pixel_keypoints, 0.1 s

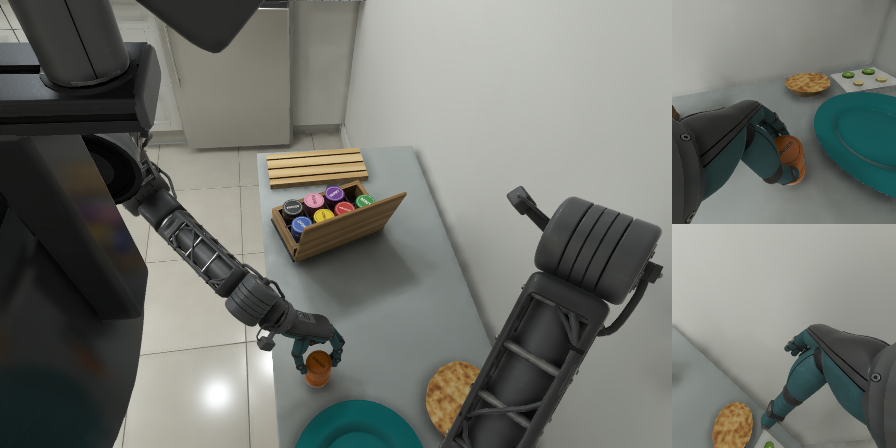R 298 81 551, -5 53 84, 92 -31 24, 96, tips 15 -12 123, 21 106 124, 4 106 125, -13 107 122. L -35 288 874, 7 87 49, -93 23 -28, 47, tips 15 -14 124, 24 -76 125, 6 -77 125, -10 -40 61. Base. Camera 943, 8 -61 -79

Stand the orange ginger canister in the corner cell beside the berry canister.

R782522500 L487619497481692500504680496t501485498i499507499m500508498r500499497 B500500500
